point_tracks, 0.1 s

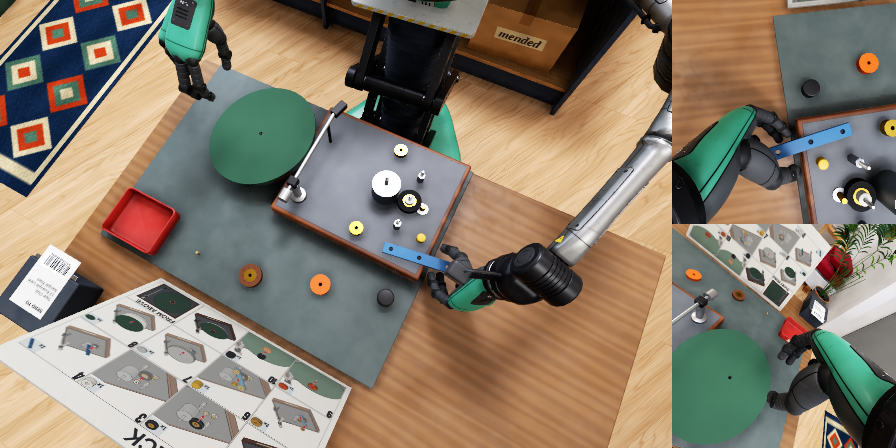R -204 -248 657, 6 29 95, -47 85 -23, 48, tips 15 15 125, 24 79 126, 7 79 125, -10 40 66, -21 39 59. L 186 71 683, -19 -43 88, 17 -90 -40, 41, tips 15 -19 124, 24 -75 125, 6 -75 125, -10 -40 66, -21 -39 60. Base. Camera 1588, -6 -30 -95
0: (183.8, 20.9, 0.543)
1: (225.4, 61.5, 0.665)
2: (203.7, 92.3, 0.650)
3: (0.015, 0.015, 0.125)
4: (0.024, 0.079, 0.126)
5: (0.007, 0.079, 0.125)
6: (-0.010, 0.040, 0.066)
7: (-0.021, 0.039, 0.059)
10: (475.2, 305.3, 0.577)
11: (445.5, 248.4, 0.671)
12: (435.8, 277.9, 0.695)
13: (0.015, -0.019, 0.124)
14: (0.024, -0.075, 0.125)
15: (0.006, -0.075, 0.125)
16: (-0.010, -0.040, 0.066)
17: (-0.021, -0.039, 0.060)
base: (0.000, 0.000, 0.000)

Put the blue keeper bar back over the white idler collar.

0: (183.8, 20.7, 0.543)
1: (225.4, 61.3, 0.665)
2: (203.6, 92.3, 0.649)
5: (0.006, 0.080, 0.125)
10: (473.0, 296.4, 0.568)
11: (445.2, 247.8, 0.673)
12: (436.2, 279.3, 0.690)
